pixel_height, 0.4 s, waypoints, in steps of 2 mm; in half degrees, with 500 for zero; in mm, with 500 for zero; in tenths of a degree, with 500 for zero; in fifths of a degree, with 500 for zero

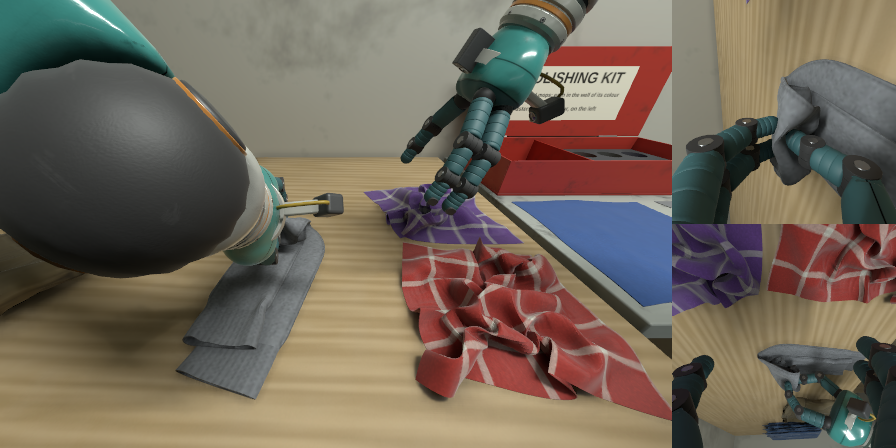R 110 107 286, -48 88 -1, 0 -1 -100, 125, tips 0 -72 146, 12 71 146, -12 71 147. L -83 174 272, -5 60 80, 4 80 -59, 3, tips 0 9 144, 12 -12 146, -12 -10 146. Base. Head 0 33. Camera 1055, 0 54 84, 100 0 0

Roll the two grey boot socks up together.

R423170474500500500499t500500499i500501500m500500500 L271231437492510500497t500492497i500507497m500508497
